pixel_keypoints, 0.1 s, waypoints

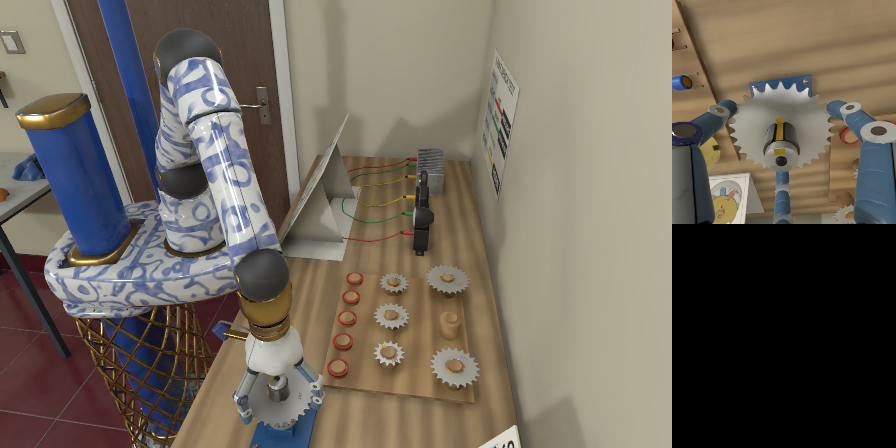R -93 278 728, 3 84 55, 74 -39 55, 111, tips 0 -66 147, 54 30 147, -55 29 147. Base. Camera 1553, -3 -84 -55

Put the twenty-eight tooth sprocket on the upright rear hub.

R435675501409787499476712503t500496500i504501500m496502500 B500500500
